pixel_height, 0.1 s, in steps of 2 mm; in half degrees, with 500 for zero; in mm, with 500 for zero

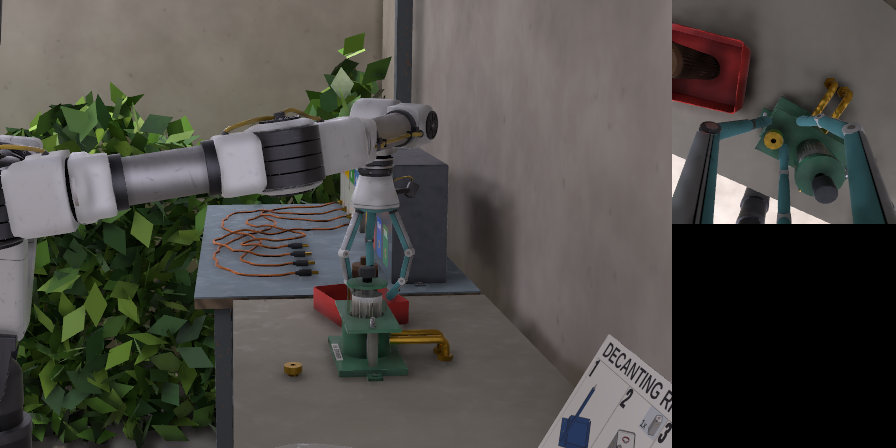R 66 431 1698, 0 100 1, 10 1 -100, 45, tips 0 -29 199, 25 14 199, -25 15 200. Camera 1377, 0 18 98, 100 0 0

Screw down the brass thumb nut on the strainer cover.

R361286473500500500499t500500500i499500500m500500500
